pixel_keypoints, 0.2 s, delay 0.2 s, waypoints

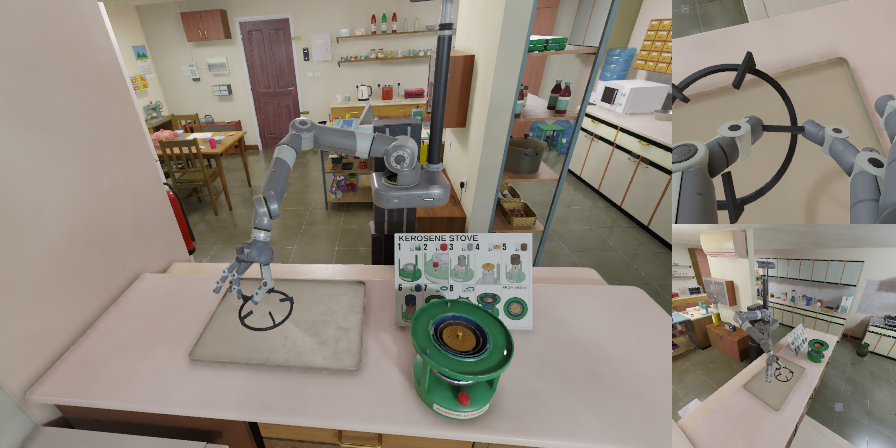R -274 219 1014, -20 98 -6, -90 -16 40, 35, tips 0 -32 175, 30 95 176, 0 27 177, -30 95 176. Base. Camera 1761, -7 -86 -51

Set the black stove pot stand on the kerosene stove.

R446541456443603457432598454t500526491i500500500m500461483r500500500 B500500500
